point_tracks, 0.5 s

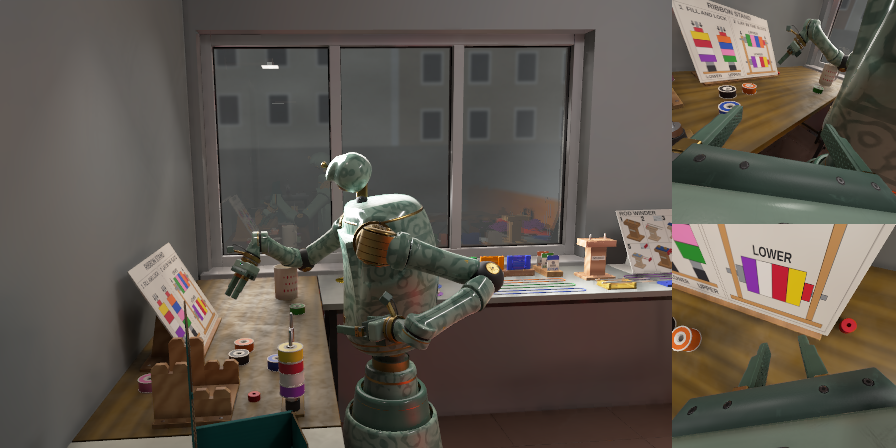R -366 246 1807, -45 86 -23, -60 -10 79, 40. L 58 276 1412, -68 6 73, 72 -7 69, 110. Base. Camera 1419, -2 -99 -14
0: (247.5, 262.9, 1.834)
1: (234.7, 294.8, 1.783)
2: (227.2, 291.2, 1.831)
10: (389.2, 327.3, 1.325)
11: (371.8, 318.7, 1.457)
12: (339.0, 328.6, 1.367)
base: (0.000, 0.000, 0.000)

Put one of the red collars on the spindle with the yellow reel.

base: (0.004, -0.005, -0.005)
